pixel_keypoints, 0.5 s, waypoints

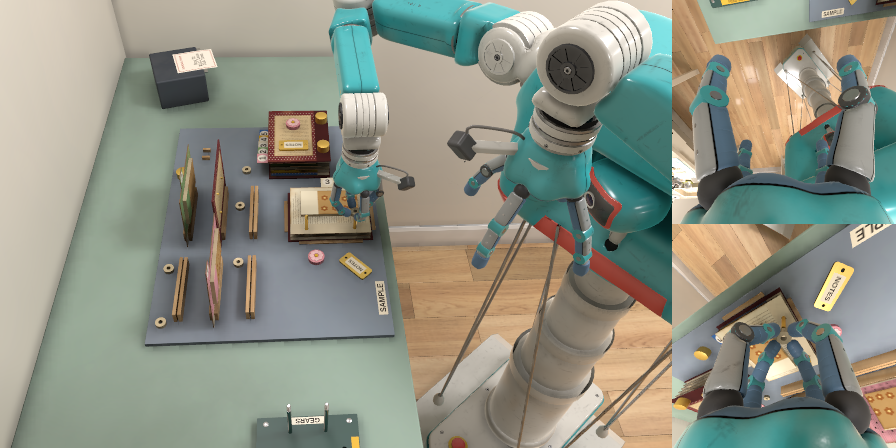R 35 -27 1092, -3 66 75, -95 22 -23, 16, tips 0 -15 123, 15 0 123, 0 14 123, -15 0 123. L 204 1 655, -3 66 75, -66 -58 48, 126, tips 0 73 123, 73 0 123, 0 -73 123, -73 0 123. Base. Camera 883, 3 -66 -75

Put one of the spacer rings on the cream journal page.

R521425526525492523510497524t500501500i499500499m500499500r501500499 L719374500 B500500500
